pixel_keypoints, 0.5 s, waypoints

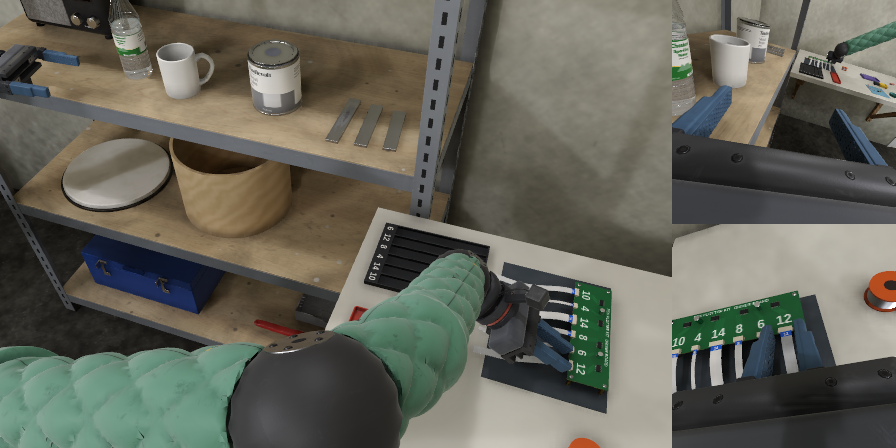R 346 201 900, 80 58 19, -34 68 -66, 23. L -566 -302 1198, 98 18 -8, -18 70 -69, 110. Camera 831, -1 -70 -72

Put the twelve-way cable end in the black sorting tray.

R667636506 L169264500207304500239254500
